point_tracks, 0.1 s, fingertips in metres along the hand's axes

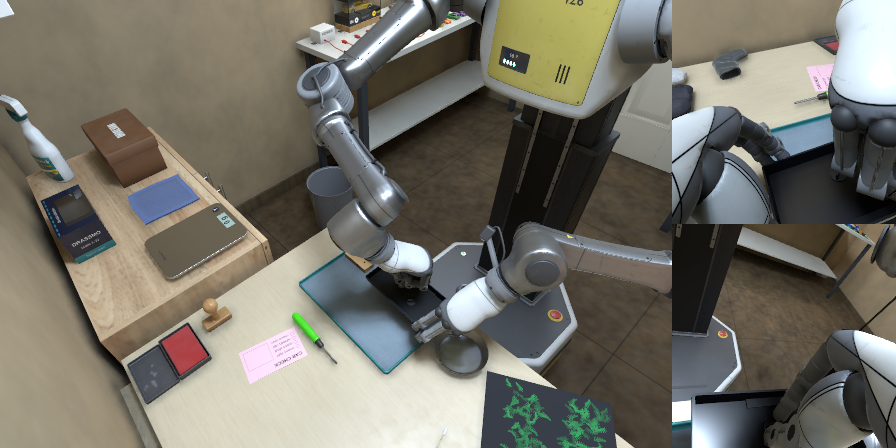R 152 124 870, 7 66 75, 100 -5 -4, 0, tips 17 40 135, 17 63 136, 7 47 80, -11 43 71. L 202 183 818, -19 38 91, 77 -52 38, 82, tips 11 -2 134, 26 -100 135, 7 -100 135, -11 -47 60. Base. Camera 777, -8 -71 -70
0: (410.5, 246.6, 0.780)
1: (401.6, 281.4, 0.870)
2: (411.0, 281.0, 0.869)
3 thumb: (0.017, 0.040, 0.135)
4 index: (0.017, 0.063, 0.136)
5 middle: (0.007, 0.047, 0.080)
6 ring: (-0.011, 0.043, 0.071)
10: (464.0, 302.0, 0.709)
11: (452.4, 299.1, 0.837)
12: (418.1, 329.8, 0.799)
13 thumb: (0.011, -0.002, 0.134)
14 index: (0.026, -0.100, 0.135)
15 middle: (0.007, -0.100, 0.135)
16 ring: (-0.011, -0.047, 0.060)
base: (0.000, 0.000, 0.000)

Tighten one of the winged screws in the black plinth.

0: (409.4, 246.0, 0.781)
1: (401.3, 279.4, 0.874)
2: (410.3, 283.0, 0.866)
3 thumb: (0.018, 0.050, 0.131)
4 index: (0.019, 0.051, 0.132)
5 middle: (0.007, 0.047, 0.076)
6 ring: (-0.011, 0.043, 0.068)
10: (464.3, 302.1, 0.709)
11: (450.2, 301.4, 0.834)
12: (421.0, 327.6, 0.801)
13 thumb: (0.012, -0.034, 0.132)
14 index: (0.025, -0.085, 0.136)
15 middle: (0.007, -0.085, 0.134)
16 ring: (-0.011, -0.046, 0.060)
